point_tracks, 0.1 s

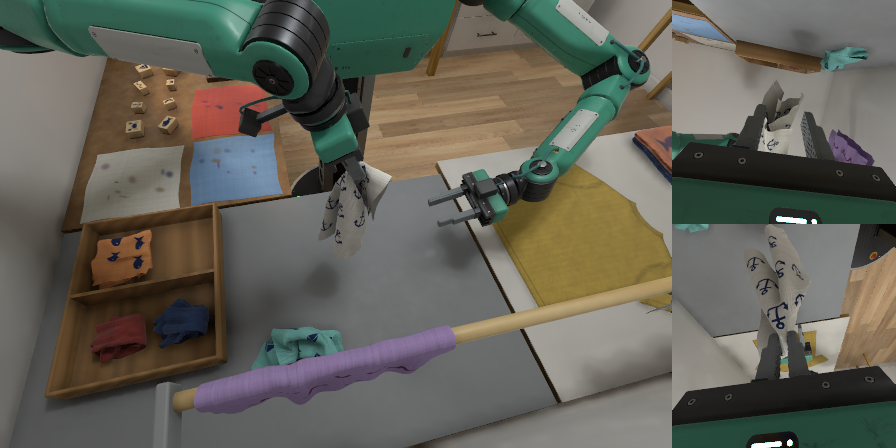R 29 -87 481, 37 41 84, -23 -83 51, 10. L 221 -27 673, -95 31 8, 23 84 -49, 43. Base. Camera 719, 3 -52 -85
0: (322.3, 110.7, 0.381)
1: (356.1, 173.3, 0.474)
2: (351.2, 159.0, 0.489)
10: (492.9, 192.7, 0.664)
11: (443.6, 222.5, 0.658)
12: (432.1, 198.6, 0.689)
base: (0.000, 0.000, 0.000)

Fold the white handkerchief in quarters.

0: (321.0, 104.9, 0.374)
1: (356.4, 168.2, 0.467)
2: (351.9, 155.7, 0.480)
10: (484.0, 197.1, 0.680)
11: (437.0, 224.8, 0.664)
12: (425.4, 201.1, 0.695)
